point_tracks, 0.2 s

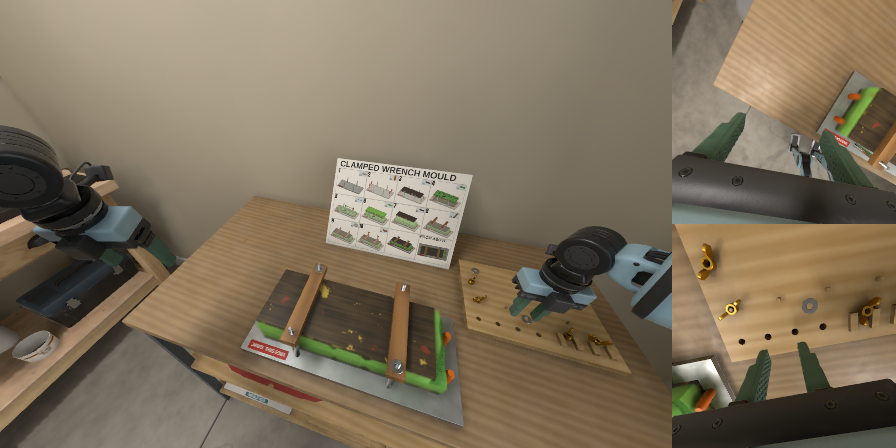R 441 206 522, 0 77 64, 96 18 -21, 34. L -358 64 412, -1 61 79, 100 0 1, 90. Base. Head 0 40. Camera 583, 0 -77 -64
0: (556.9, 280.0, 0.446)
1: (511.3, 308.5, 0.527)
2: (537.6, 314.5, 0.516)
10: (82.0, 216.7, 0.316)
11: (170.2, 258.0, 0.412)
12: (109.7, 257.9, 0.411)
base: (0.000, 0.000, 0.000)
head: (0.002, 0.699)

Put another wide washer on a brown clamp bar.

0: (566.8, 277.6, 0.466)
1: (521.4, 305.2, 0.548)
2: (547.0, 310.8, 0.537)
10: (82.1, 216.7, 0.317)
11: (170.2, 258.0, 0.412)
12: (109.7, 257.9, 0.411)
